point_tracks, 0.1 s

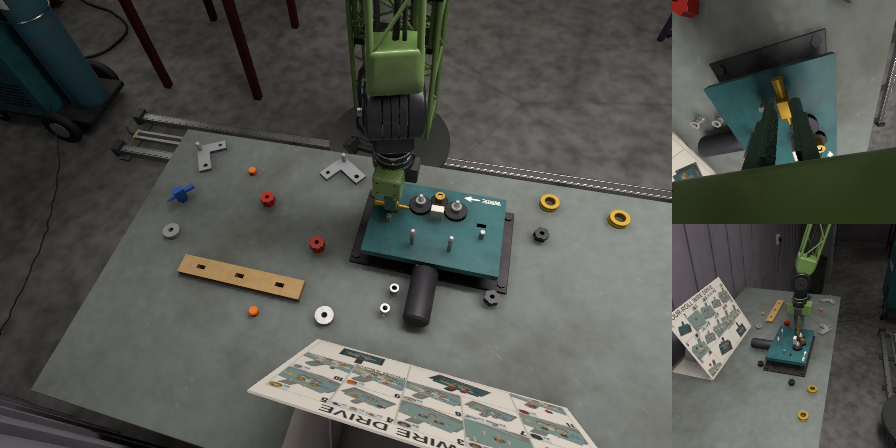R 109 -40 869, 10 53 84, 27 -83 49, 18. Base. Camera 1648, -10 -53 -84
0: (392.0, 161.9, 0.768)
1: (389.2, 210.1, 0.860)
2: (393.4, 194.2, 0.878)
base: (0.000, 0.000, 0.000)

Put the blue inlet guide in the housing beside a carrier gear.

0: (390.1, 160.2, 0.765)
1: (386.8, 211.3, 0.854)
2: (392.4, 190.4, 0.879)
